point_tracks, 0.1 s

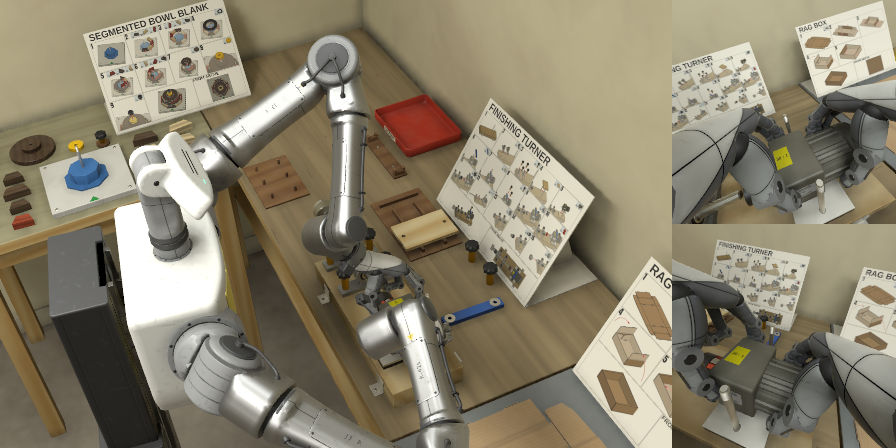R 157 235 1804, -9 43 90, 92 -32 24, 71, tips 11 6 134, 25 95 136, 6 93 136, -11 92 131. L 126 176 1838, 21 90 39, -92 31 -24, 76, tips 11 -6 134, 26 -98 135, 7 -98 135, -11 -43 71. Base. Camera 1492, -9 -74 -66
0: (422.8, 319.4, 1.696)
1: (392.0, 346.7, 1.793)
2: (432.4, 331.0, 1.815)
3: (0.011, 0.006, 0.134)
4: (0.025, 0.095, 0.136)
5: (0.006, 0.093, 0.136)
6: (-0.011, 0.092, 0.131)
10: (385.2, 256.8, 1.792)
11: (375.0, 315.9, 1.827)
12: (416.8, 300.3, 1.850)
13: (0.011, -0.006, 0.134)
14: (0.026, -0.098, 0.135)
15: (0.007, -0.098, 0.135)
16: (-0.011, -0.043, 0.071)
base: (0.000, 0.000, 0.000)

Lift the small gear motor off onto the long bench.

0: (422.6, 319.4, 1.696)
1: (395.7, 345.2, 1.795)
2: (428.4, 332.5, 1.813)
3: (0.013, 0.035, 0.131)
4: (0.024, 0.080, 0.135)
5: (0.006, 0.085, 0.134)
6: (-0.011, 0.088, 0.131)
10: (385.3, 256.7, 1.792)
11: (378.8, 314.4, 1.829)
12: (413.2, 301.6, 1.847)
13: (0.014, -0.053, 0.125)
14: (0.024, -0.073, 0.134)
15: (0.006, -0.074, 0.131)
16: (-0.011, -0.043, 0.068)
